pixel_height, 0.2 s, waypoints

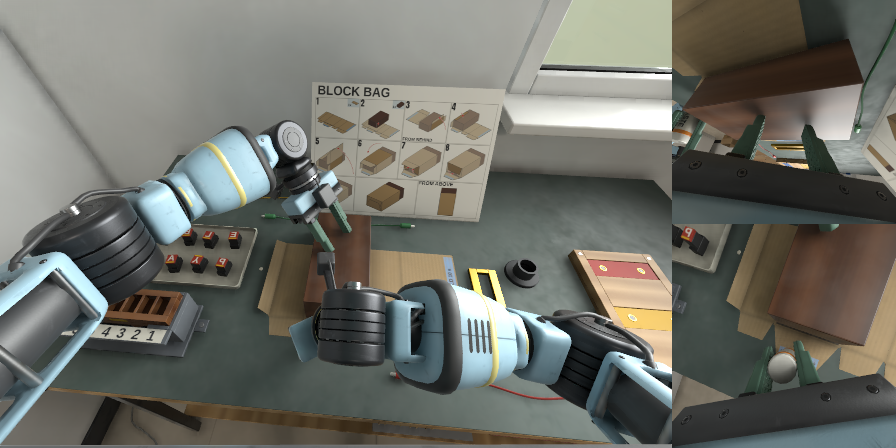R -25 499 207, -20 90 37, 89 2 45, 27. L 1 479 387, 47 82 -34, 59 0 81, 50. Base. Head 0 49. Camera 563, 0 75 66, 100 0 0

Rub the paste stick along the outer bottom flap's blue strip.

R330326063500493500474 L335237078499500501501
